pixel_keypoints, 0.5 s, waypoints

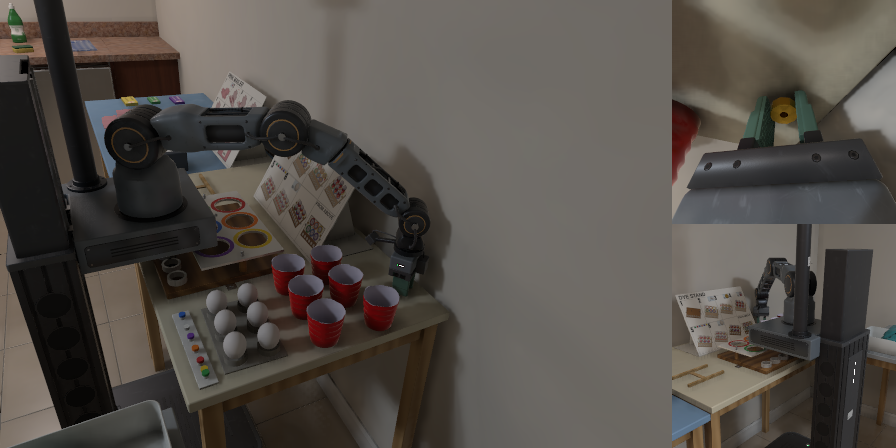R 162 149 1160, -6 87 49, 45 -41 79, 27. Base. Camera 705, 6 -87 -49

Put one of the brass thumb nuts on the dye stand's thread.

R553483476546554486548547469 B500500500
